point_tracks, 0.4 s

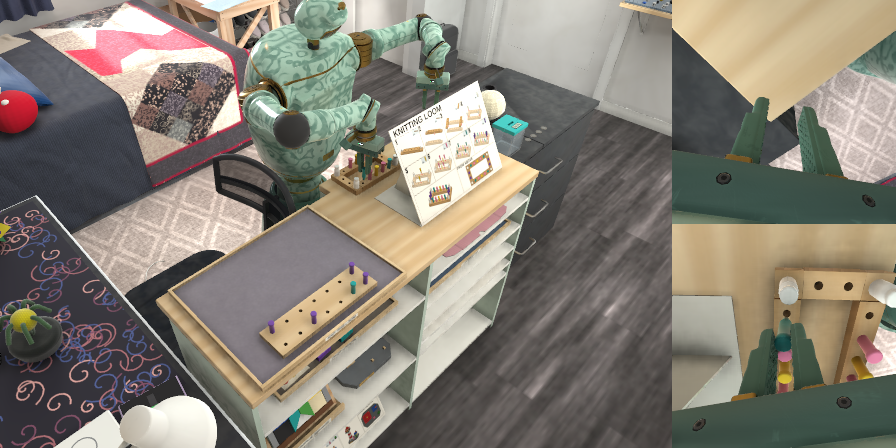R 89 -173 1641, 3 74 67, -85 -34 41, 14. L 336 -426 1879, 2 74 67, -99 -10 13, 28. Base. Camera 1050, -2 -74 -67
0: (363.9, 135.3, 1.560)
1: (368.2, 169.4, 1.634)
2: (358.9, 166.2, 1.648)
10: (432.3, 73.2, 1.798)
11: (422.0, 103.9, 1.882)
12: (435.4, 104.8, 1.876)
base: (0.000, 0.000, 0.000)

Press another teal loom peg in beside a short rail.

0: (363.1, 137.2, 1.564)
1: (365.5, 170.5, 1.641)
2: (359.9, 168.6, 1.649)
10: (432.3, 73.2, 1.798)
11: (421.9, 103.9, 1.882)
12: (435.4, 104.8, 1.876)
